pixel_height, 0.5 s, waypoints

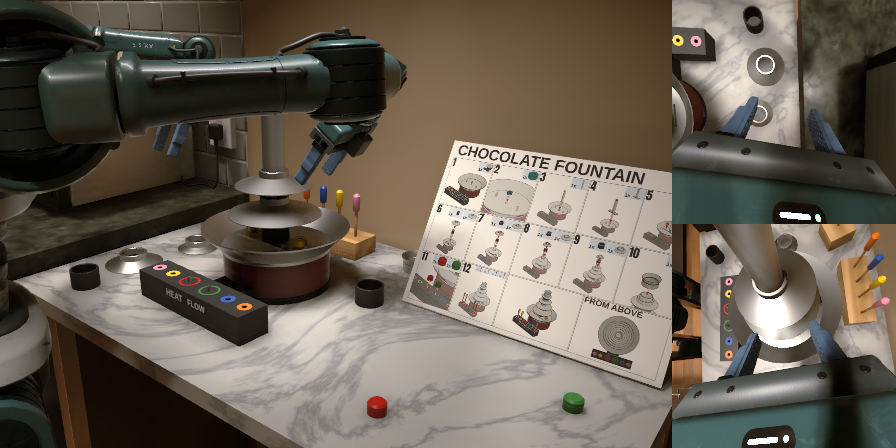R -32 263 1041, -49 81 32, 55 0 83, 68. L -350 275 1281, -34 90 -25, -59 0 81, 70. Base. Camera 487, 0 32 95, 100 -1 0

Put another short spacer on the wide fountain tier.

R376261081492520490500 L165147212
